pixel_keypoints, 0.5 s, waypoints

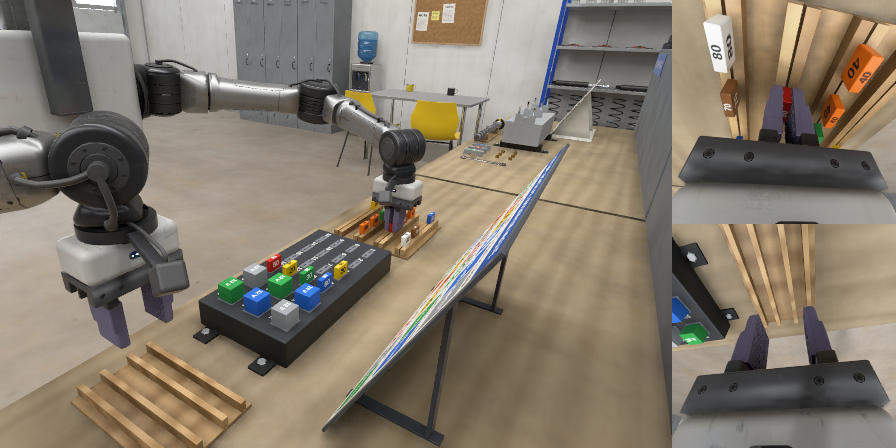R -210 99 435, -3 91 41, -55 33 -77, 40. L 131 -1 924, -3 91 41, -84 -25 49, 8. Base. Camera 409, 3 -91 -41

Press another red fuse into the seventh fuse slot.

R280482499 L556396447546476448555479451 B500500500
